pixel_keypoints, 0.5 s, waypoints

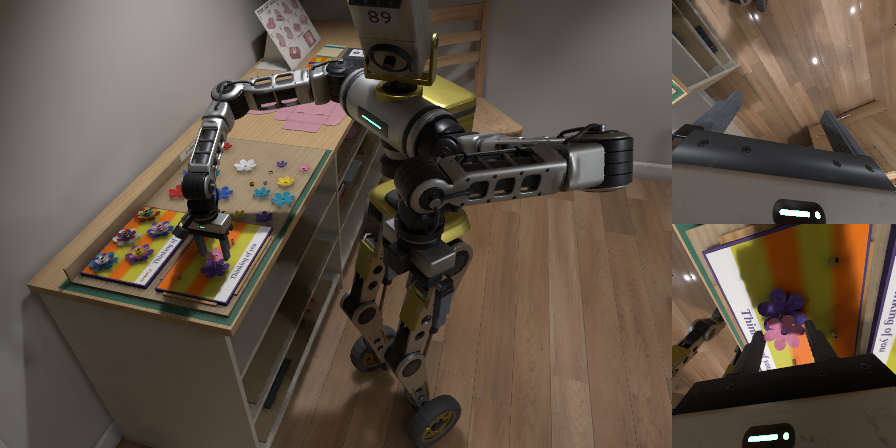R -310 74 1317, 4 77 63, -96 -15 25, 55. L 122 110 806, 4 77 63, 52 52 -68, 110. Base. Camera 949, -4 -77 -63

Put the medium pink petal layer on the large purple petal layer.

R368501501389558502366552500 L581517500 B500500500
